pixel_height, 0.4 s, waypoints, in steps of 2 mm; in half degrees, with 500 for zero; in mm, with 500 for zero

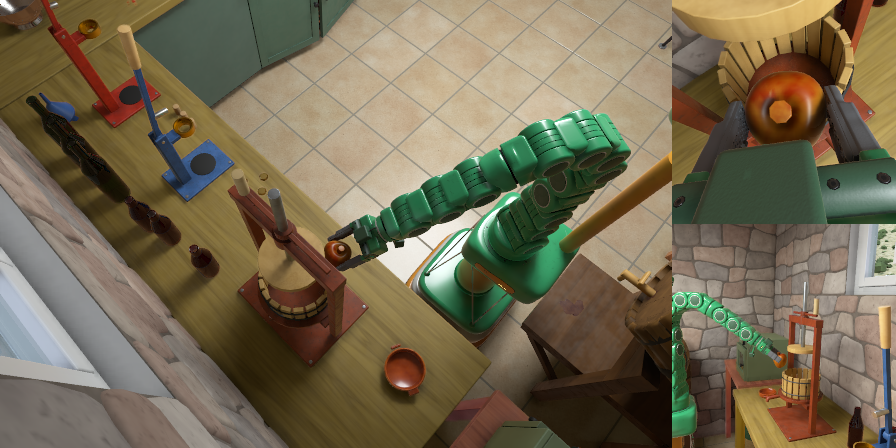R 6 1090 391, -79 57 -23, -29 0 96, 70. Camera 2294, 0 92 40, 100 0 0

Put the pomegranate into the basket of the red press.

R314261590498500505494
